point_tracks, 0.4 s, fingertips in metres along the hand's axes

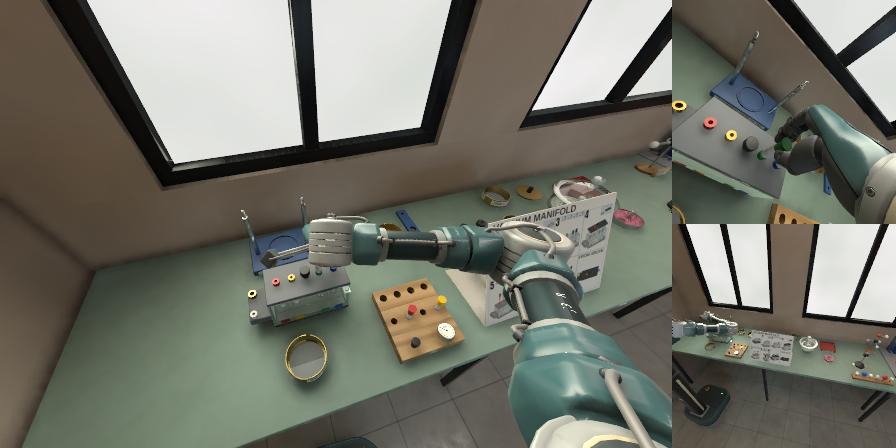R -46 79 616, 4 63 78, -29 -74 61, 9, tips 14 35 124, 24 59 125, 5 59 125, -10 43 56, -22 42 51. Base. Head -12 46. Camera 702, 0 -69 -72
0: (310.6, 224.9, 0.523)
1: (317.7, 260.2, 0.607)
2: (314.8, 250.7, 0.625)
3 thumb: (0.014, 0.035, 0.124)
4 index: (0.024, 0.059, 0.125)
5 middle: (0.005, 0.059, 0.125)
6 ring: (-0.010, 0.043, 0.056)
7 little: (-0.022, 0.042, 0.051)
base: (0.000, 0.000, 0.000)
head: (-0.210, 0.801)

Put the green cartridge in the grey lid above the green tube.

0: (310.4, 225.7, 0.523)
1: (318.1, 262.7, 0.604)
2: (314.1, 249.7, 0.628)
3 thumb: (0.014, 0.028, 0.124)
4 index: (0.023, 0.066, 0.126)
5 middle: (0.005, 0.066, 0.125)
6 ring: (-0.010, 0.042, 0.057)
7 little: (-0.022, 0.041, 0.052)
